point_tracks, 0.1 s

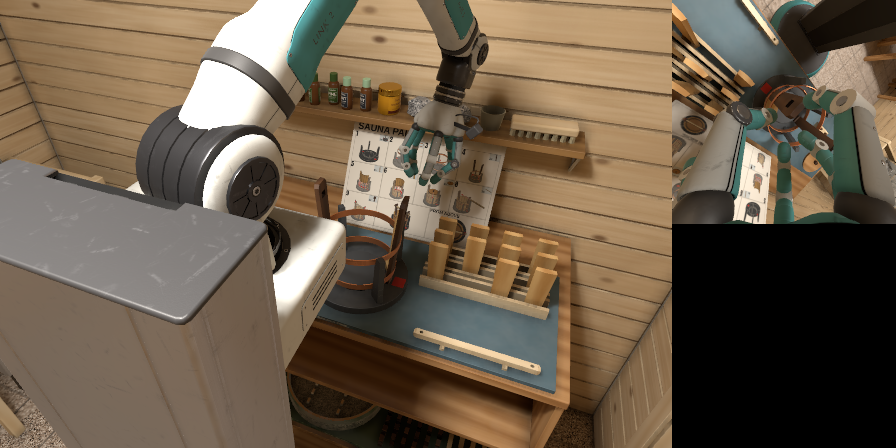R 184 -108 951, -25 90 36, -87 -37 33, 37, tips 0 -27 147, 47 -16 147, 15 22 146, -15 21 146, -111 -36 130. Base. Camera 819, -1 -79 -61
0: (440.8, 116.2, 0.909)
1: (434.4, 176.6, 0.942)
2: (409.4, 167.6, 0.961)
3: (0.000, -0.027, 0.147)
4: (0.047, -0.016, 0.147)
5: (0.015, 0.022, 0.146)
6: (-0.015, 0.021, 0.146)
7: (-0.111, -0.036, 0.130)
base: (0.000, 0.000, 0.000)

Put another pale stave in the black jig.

0: (453.5, 119.4, 0.881)
1: (438.9, 179.6, 0.924)
2: (418.5, 166.1, 0.954)
3: (0.000, -0.027, 0.146)
6: (-0.015, 0.022, 0.146)
